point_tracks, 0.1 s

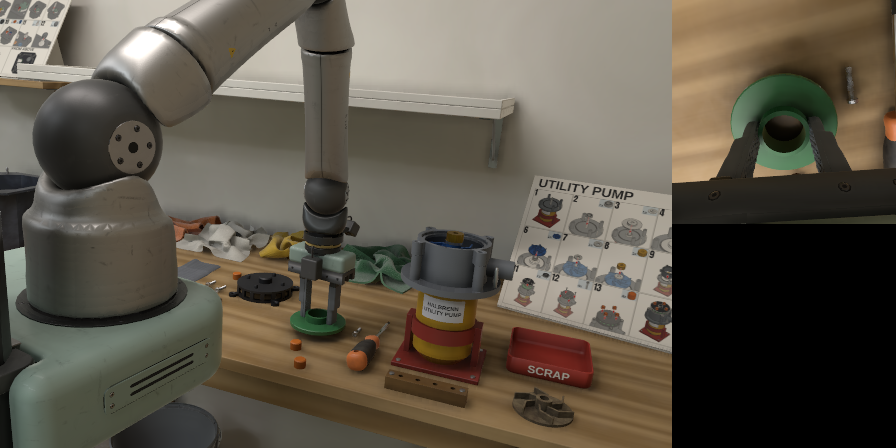R -31 160 1026, -7 96 25, 87 18 -47, 44. Base. Camera 448, 7 -97 -25
0: (321.8, 248.5, 0.995)
1: (302.5, 307.6, 1.041)
2: (333.0, 316.8, 1.011)
base: (0.000, 0.000, 0.000)

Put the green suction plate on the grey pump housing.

0: (329.0, 223.1, 0.979)
1: (311.8, 284.7, 1.023)
2: (337.6, 292.3, 0.996)
